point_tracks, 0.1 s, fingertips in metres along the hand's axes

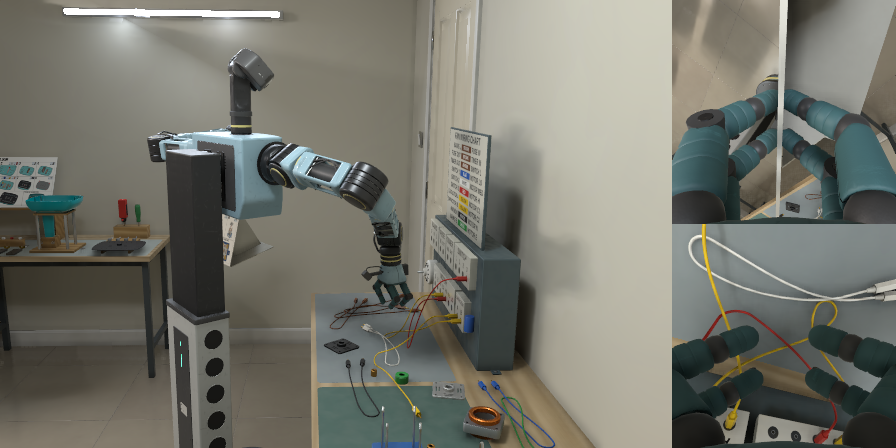R 164 241 1727, 6 97 23, -41 -18 89, 31, tips 19 -24 109, 19 24 109, -19 24 109, -19 -24 109. L -435 -136 2327, -21 98 5, 77 13 62, 0, tips 19 4 129, 19 -9 129, -19 -9 130, -19 3 129. Base. Camera 713, 1 -98 -21
0: (390.2, 267.0, 1.699)
1: (396.2, 309.5, 1.704)
2: (387.4, 304.0, 1.749)
3 thumb: (0.019, -0.024, 0.109)
4 index: (0.019, 0.024, 0.109)
5 middle: (-0.019, 0.024, 0.109)
6 ring: (-0.019, -0.024, 0.109)
10: (229.2, 157.7, 2.321)
11: (225.3, 188.5, 2.333)
12: (220.8, 187.6, 2.321)
13 thumb: (0.019, 0.004, 0.129)
14 index: (0.019, -0.009, 0.129)
15 middle: (-0.019, -0.009, 0.130)
16 ring: (-0.019, 0.003, 0.129)
base: (0.000, 0.000, 0.000)

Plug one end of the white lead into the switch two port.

0: (380.8, 268.5, 1.720)
1: (388.6, 309.1, 1.736)
2: (373.7, 305.4, 1.765)
4 index: (0.019, 0.023, 0.109)
5 middle: (-0.019, 0.023, 0.109)
10: (229.3, 157.5, 2.320)
11: (225.5, 188.3, 2.333)
12: (220.9, 187.4, 2.320)
13 thumb: (0.019, -0.014, 0.118)
14 index: (0.018, 0.024, 0.105)
15 middle: (-0.020, 0.029, 0.098)
16 ring: (-0.019, -0.031, 0.100)
